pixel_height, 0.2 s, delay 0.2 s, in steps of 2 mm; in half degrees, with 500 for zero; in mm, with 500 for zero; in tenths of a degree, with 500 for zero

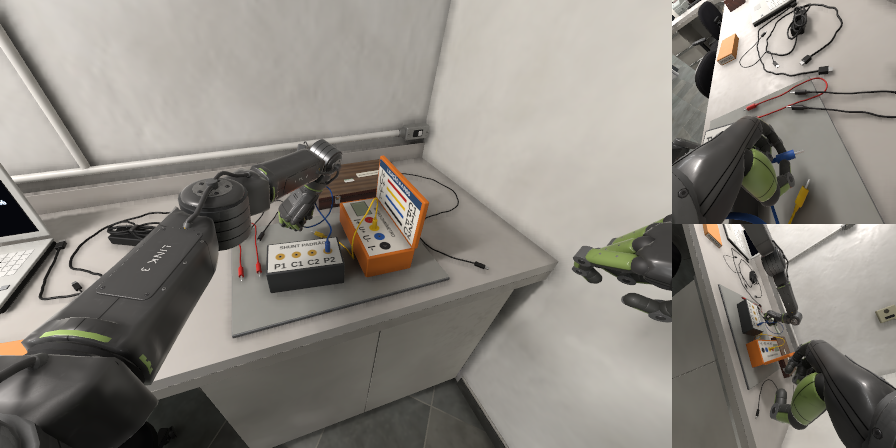R 306 248 190, 4 87 49, -79 -27 55, 14, tips 17 27 106, 17 68 108, 6 44 74, -10 40 66, -21 39 60. L -103 472 582, 11 97 23, 87 -21 45, 1, tips 17 -34 106, 19 -56 108, 6 -45 63, -10 -42 57, -22 -42 51. Base. Camera 1439, 0 63 78, 100 0 0

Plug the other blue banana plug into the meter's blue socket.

R603287595500500500501t500500500i500500500m500500499r500500499l500500500 L307214504497456461499t502488494i502511493m500500501r500499499l500500500 B500500500
